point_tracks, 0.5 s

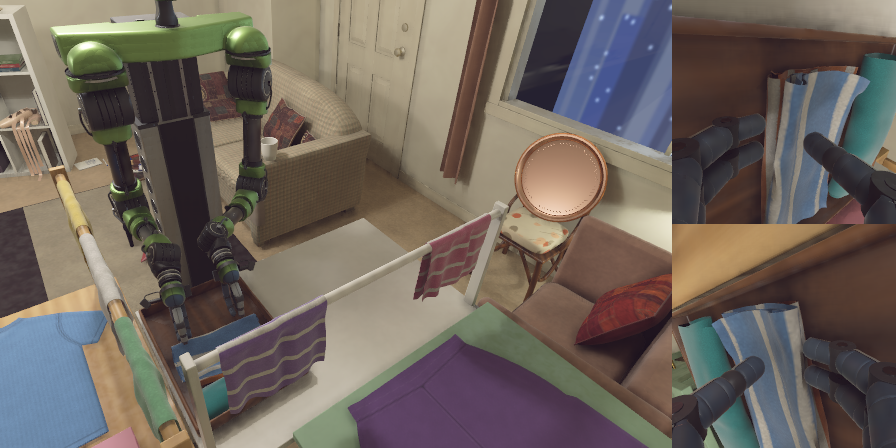R -412 305 1150, 23 97 5, -35 3 93, 29, tips 0 -23 145, 12 22 147, -12 22 146. L -283 252 1232, 25 97 6, 48 -7 -88, 29, tips 0 24 145, 12 -22 147, -12 -22 147. Base. Camera 1004, 5 -80 -59
0: (172.1, 292.7, 1.144)
1: (183.3, 337.2, 1.128)
2: (182.9, 333.3, 1.173)
3: (0.000, -0.023, 0.145)
4: (0.012, 0.022, 0.147)
5: (-0.012, 0.022, 0.146)
10: (226.7, 270.0, 1.224)
11: (239.9, 310.6, 1.210)
12: (235.3, 308.7, 1.253)
13: (0.000, 0.024, 0.145)
14: (0.012, -0.022, 0.147)
15: (-0.012, -0.022, 0.147)
base: (0.000, 0.000, 0.000)

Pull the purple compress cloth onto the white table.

0: (167.3, 278.5, 1.114)
1: (177.7, 324.1, 1.114)
2: (177.4, 317.0, 1.164)
3: (0.000, -0.026, 0.145)
4: (0.012, 0.025, 0.147)
5: (-0.012, 0.025, 0.147)
10: (223.6, 256.2, 1.195)
11: (236.2, 297.8, 1.198)
12: (230.2, 293.3, 1.243)
13: (0.000, 0.026, 0.145)
14: (0.012, -0.025, 0.147)
15: (-0.012, -0.025, 0.147)
